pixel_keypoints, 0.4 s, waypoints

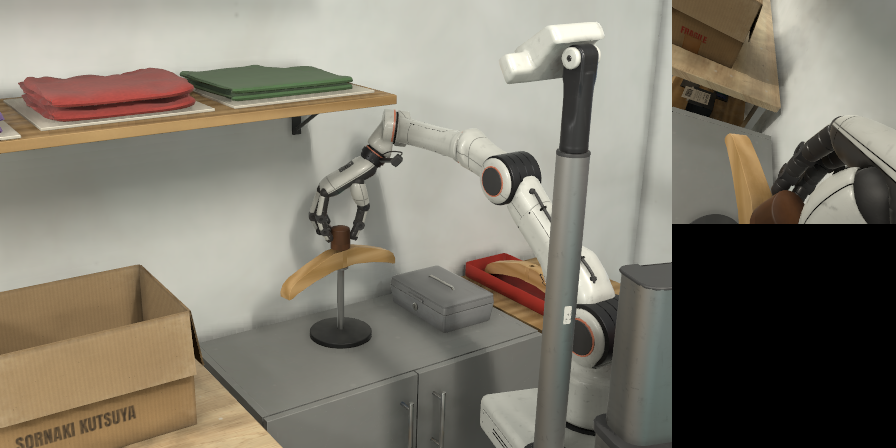R 12 23 2125, 0 95 30, -99 3 -11, 40, tips 21 36 176, 31 96 178, 5 98 178, -18 91 173, -39 95 155. Base. Camera 983, -1 -95 -32

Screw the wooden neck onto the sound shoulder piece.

R504442500513513498495512503t501514497i499491498m501492498l500500500 B500500500
